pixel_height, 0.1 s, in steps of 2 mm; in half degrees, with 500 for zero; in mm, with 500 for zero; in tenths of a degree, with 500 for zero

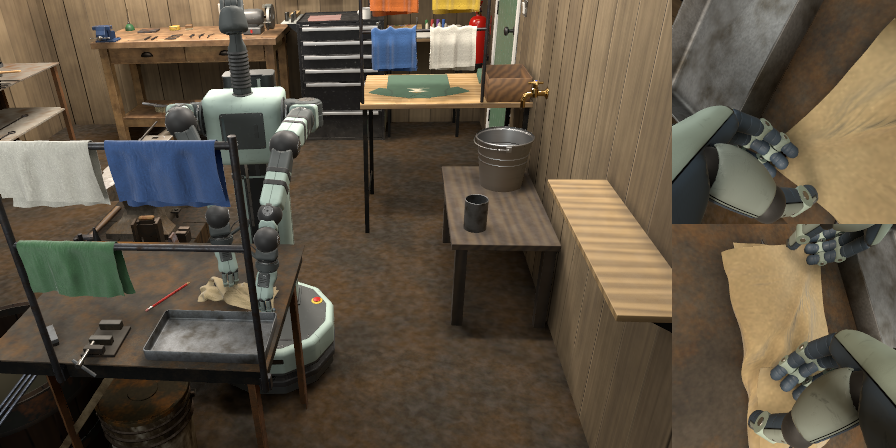R -359 962 1477, -14 91 39, 30 42 -86, 30, tips 13 18 104, 18 61 105, 3 61 105, -11 61 102. L -239 984 1365, 12 92 38, 26 -40 88, 26, tips 12 -20 104, 18 -59 105, 3 -59 105, -11 -59 103. Base. Camera 1724, -2 47 88, 100 4 0

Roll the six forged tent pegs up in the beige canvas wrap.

R231276379500500500501t500500500i500500500m500500500r500500500 L267302367501500500504t500500500i501492501m500500500r500500500 B500500500
